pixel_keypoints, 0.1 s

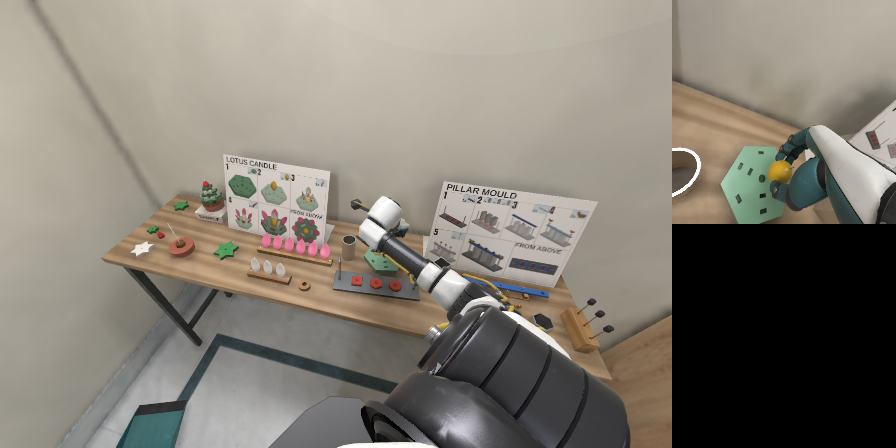R 174 57 865, -2 76 66, 57 -53 63, 26, tips 15 26 124, 24 66 125, 6 68 126, -10 43 56, -22 42 51. Base. Head -42 42. Camera 728, 0 -74 -68

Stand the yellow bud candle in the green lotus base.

R554485503546529509551521498t501512497i499495499m500493498r500499500l500500500 B500500500 E501500
